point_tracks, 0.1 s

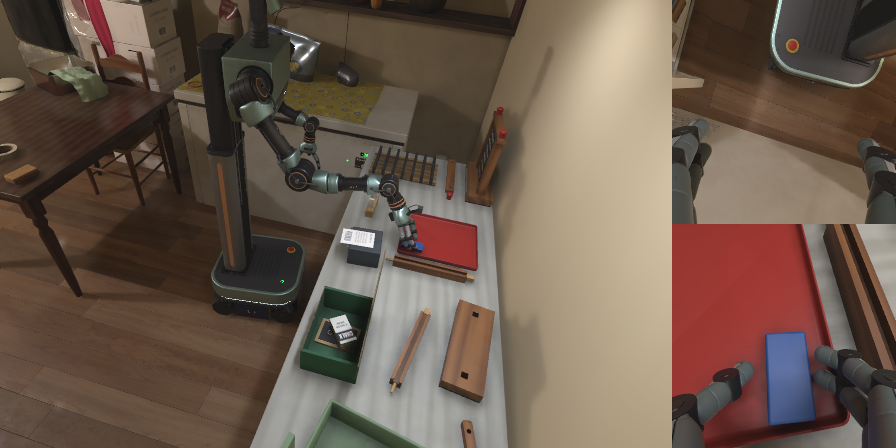R 286 62 1470, 43 84 34, -33 50 -80, 53, tips 0 -36 145, 12 35 146, -12 35 147. L -163 -303 2108, -18 80 57, -98 -9 -17, 126, tips 0 75 145, 12 -74 147, -12 -74 147. Base. Camera 1831, 8 -76 -65
0: (400.4, 212.3, 1.428)
1: (414.2, 234.5, 1.499)
2: (410.7, 245.1, 1.440)
3: (0.000, -0.036, 0.145)
4: (0.012, 0.035, 0.146)
5: (-0.012, 0.035, 0.147)
10: (307.4, 145.1, 2.039)
11: (290.5, 164.2, 2.095)
12: (317.9, 167.5, 2.120)
13: (0.000, 0.075, 0.145)
14: (0.012, -0.074, 0.147)
15: (-0.012, -0.074, 0.147)
base: (0.000, 0.000, 0.000)

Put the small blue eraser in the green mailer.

0: (400.1, 213.7, 1.432)
1: (413.9, 235.7, 1.503)
2: (410.4, 246.5, 1.443)
4: (0.012, 0.036, 0.146)
5: (-0.012, 0.034, 0.147)
10: (307.4, 145.1, 2.040)
11: (290.5, 164.2, 2.095)
12: (317.9, 167.5, 2.120)
